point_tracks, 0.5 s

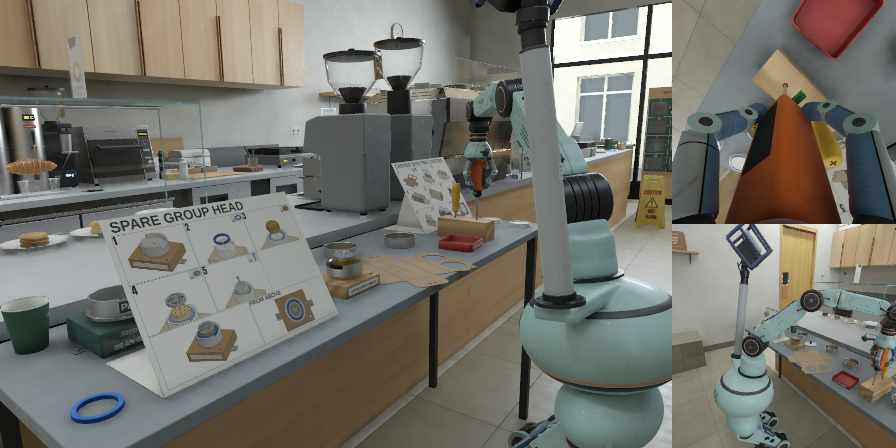R 498 -139 1709, 4 98 18, -87 -5 49, 42, tips 0 -28 146, 25 15 146, -26 15 146. Base. Camera 400, -3 -98 -19
0: (477.2, 149.0, 1.688)
1: (485.7, 183.7, 1.694)
2: (468.0, 183.4, 1.724)
3: (0.000, -0.028, 0.146)
4: (0.025, 0.015, 0.146)
5: (-0.026, 0.015, 0.146)
base: (0.000, 0.000, 0.000)

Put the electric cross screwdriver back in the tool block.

0: (477.1, 153.8, 1.691)
1: (483.4, 188.3, 1.700)
2: (469.9, 188.1, 1.723)
3: (-0.001, -0.005, 0.136)
4: (-0.008, 0.000, 0.128)
5: (0.010, -0.002, 0.124)
